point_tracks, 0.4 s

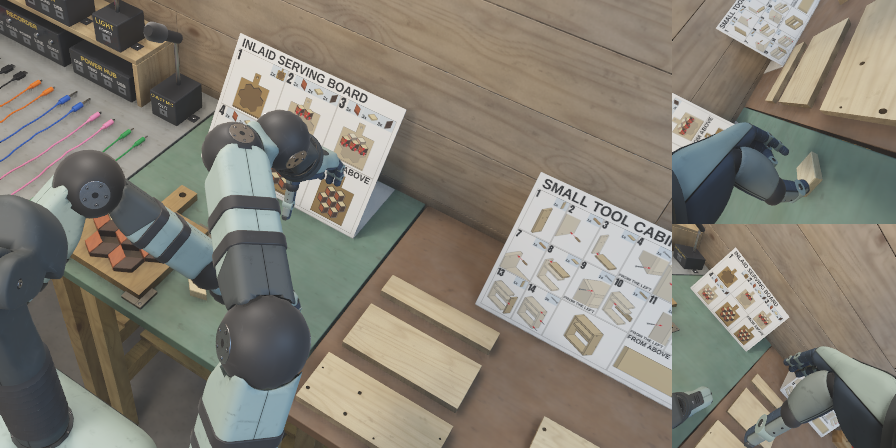R -44 -44 1031, -10 67 73, 53 -59 62, 81, tips 13 -10 103, 18 89 104, 3 90 105, -11 90 102. L -103 184 1302, -10 67 73, -79 39 -47, 25, tips 12 -13 105, 12 -65 105, 5 -36 62, -9 -34 56. Base. Camera 1145, 10 -67 -73
0: (311.7, 129.4, 0.944)
1: (285.4, 212.6, 1.000)
2: (323.6, 174.1, 1.062)
3: (0.013, -0.010, 0.103)
4: (0.018, 0.089, 0.104)
5: (0.003, 0.090, 0.105)
6: (-0.011, 0.090, 0.102)
10: (281.9, 283.1, 1.214)
11: (268.9, 328.4, 1.292)
12: (288.9, 317.4, 1.313)
13: (0.012, -0.013, 0.105)
14: (0.012, -0.065, 0.105)
15: (0.005, -0.036, 0.062)
16: (-0.009, -0.034, 0.056)
base: (0.000, 0.000, 0.000)

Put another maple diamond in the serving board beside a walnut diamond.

0: (311.6, 129.3, 0.944)
1: (285.5, 212.5, 1.001)
2: (323.6, 174.0, 1.063)
10: (280.2, 293.7, 1.239)
11: (267.7, 337.6, 1.316)
12: (287.1, 326.6, 1.337)
15: (0.005, -0.036, 0.063)
16: (-0.009, -0.034, 0.055)
